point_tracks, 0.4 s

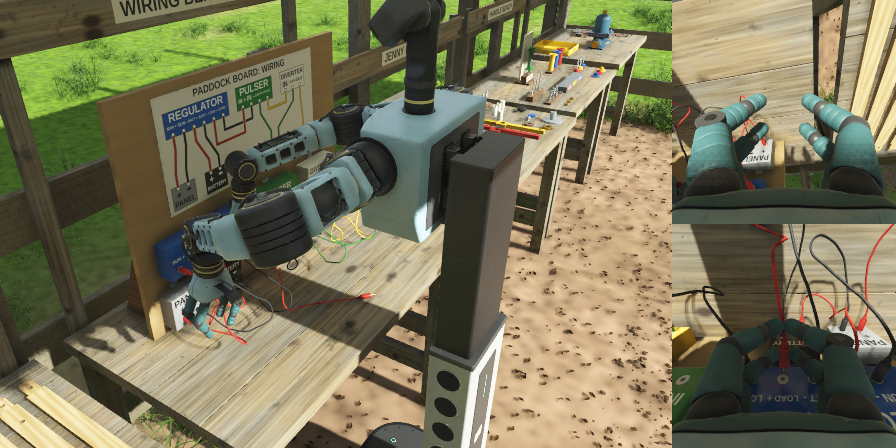R -231 51 1512, 1 87 50, -56 42 -72, 0, tips 19 -8 129, 19 7 129, -19 12 130, -19 -11 130. L -252 203 1185, -4 84 53, -70 36 -62, 35, tips 19 26 131, 19 -26 131, -19 -26 131, -19 26 131. Base. Camera 992, -2 -87 -49
0: (243.9, 202.1, 1.452)
1: (250.3, 240.5, 1.519)
2: (245.3, 243.8, 1.505)
3: (0.019, -0.008, 0.129)
4: (0.019, 0.007, 0.129)
5: (-0.019, 0.012, 0.130)
6: (-0.019, -0.011, 0.130)
10: (208.8, 274.7, 1.121)
11: (202.3, 327.0, 1.167)
12: (224.4, 314.5, 1.202)
13: (0.019, 0.026, 0.131)
14: (0.019, -0.026, 0.131)
15: (-0.019, -0.026, 0.131)
16: (-0.019, 0.026, 0.131)
base: (0.000, 0.000, 0.000)

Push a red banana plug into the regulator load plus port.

0: (242.2, 200.4, 1.458)
1: (248.1, 238.6, 1.525)
2: (243.1, 241.9, 1.511)
3: (0.018, 0.006, 0.122)
4: (0.019, -0.015, 0.115)
5: (-0.019, -0.014, 0.115)
6: (-0.019, 0.015, 0.115)
10: (208.9, 274.6, 1.121)
11: (202.4, 326.9, 1.168)
12: (224.4, 314.5, 1.202)
